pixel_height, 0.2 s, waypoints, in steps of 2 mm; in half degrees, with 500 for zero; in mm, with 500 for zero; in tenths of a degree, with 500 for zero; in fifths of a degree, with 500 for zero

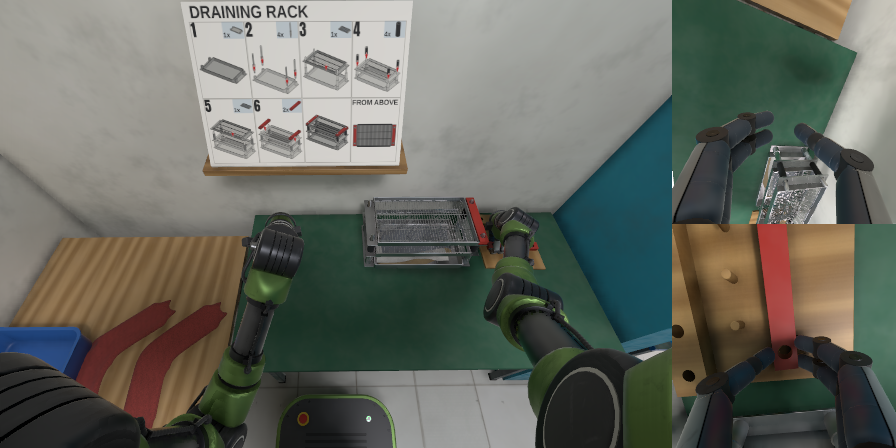R 546 889 537, 21 98 0, -3 0 -100, 20, tips 0 -18 144, 12 20 146, -12 20 146. L -122 652 382, -4 96 26, -16 -26 95, 22, tips 0 20 145, 12 -19 146, -12 -19 146. Base. Head 0 55. Camera 1716, 0 82 57, 100 0 0

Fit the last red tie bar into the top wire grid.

R492243414500500500485t500519491i500483494m500481493 L287247532t500500500i500500500m500500500 B500500500
